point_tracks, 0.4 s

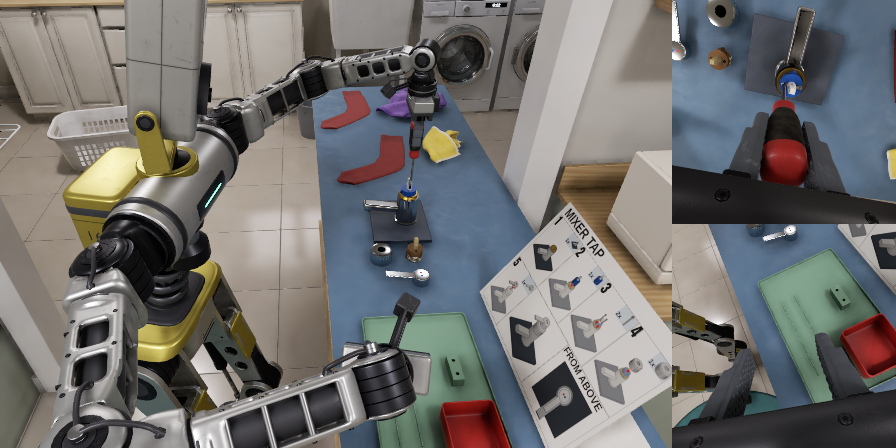R 76 197 732, 13 13 98, 98 10 -15, 55. L 200 -216 1250, -1 78 62, -3 -62 78, 29. Base. Camera 882, 0 -79 -62
0: (383.6, 369.3, 0.614)
1: (361.3, 352.9, 0.738)
2: (412.2, 360.2, 0.727)
10: (419.9, 91.7, 1.175)
11: (412.9, 132.3, 1.269)
12: (415.8, 141.7, 1.231)
base: (0.000, 0.000, 0.000)

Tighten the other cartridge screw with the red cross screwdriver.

0: (383.9, 369.4, 0.614)
1: (361.6, 352.8, 0.738)
2: (412.5, 360.1, 0.727)
10: (420.3, 90.5, 1.175)
11: (412.6, 132.3, 1.264)
12: (416.7, 139.7, 1.233)
